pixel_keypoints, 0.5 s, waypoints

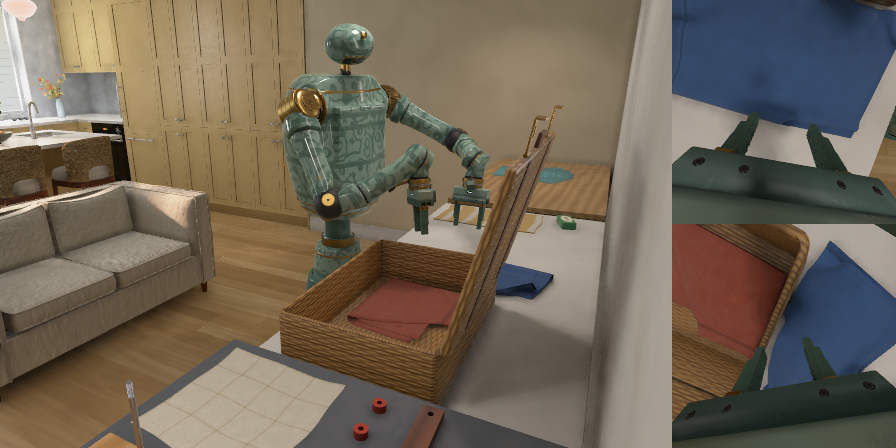R 256 15 1436, 7 99 15, -15 -14 98, 50. L 436 -1 1590, -9 98 16, -83 -16 53, 67. Base. Camera 1405, -1 -95 -30

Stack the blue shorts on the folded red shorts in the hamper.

R593450510599512507585507509 L634455508616504506641511504 B500500500
